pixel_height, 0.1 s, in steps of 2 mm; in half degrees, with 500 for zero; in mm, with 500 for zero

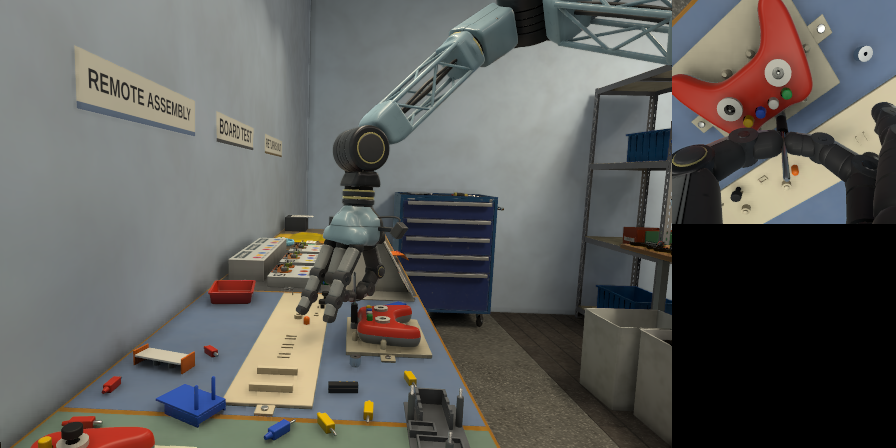R 39 232 800, -2 100 -5, -67 -5 -74, 0, tips 0 -13 157, 30 98 175, 0 9 159, -30 102 174. Camera 1103, 0 11 99, 100 -3 0

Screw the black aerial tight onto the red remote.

R353299435500542500500t500514491i500500500m500475483r500507495
